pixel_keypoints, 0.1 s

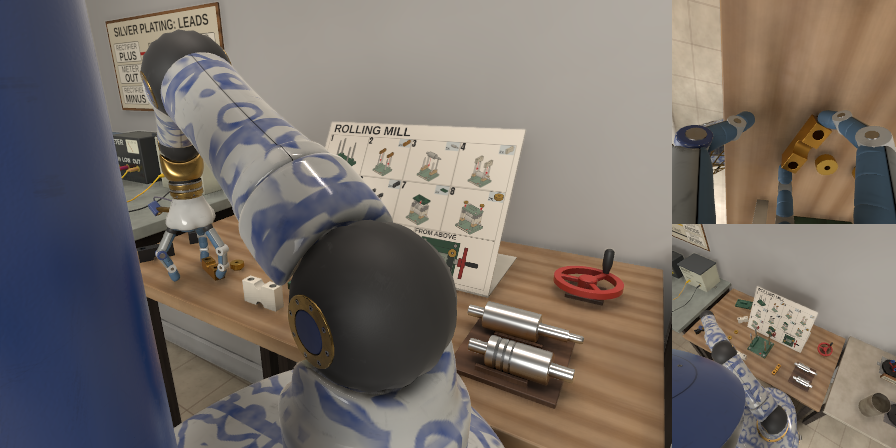R -273 86 867, 4 94 34, 81 -22 54, 82, tips 0 -46 147, 43 27 147, -43 27 147. Base. Camera 383, -4 -94 -33

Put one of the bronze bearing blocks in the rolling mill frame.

R354475499341570504383552494t500500500i491497499m509498499 B500500500
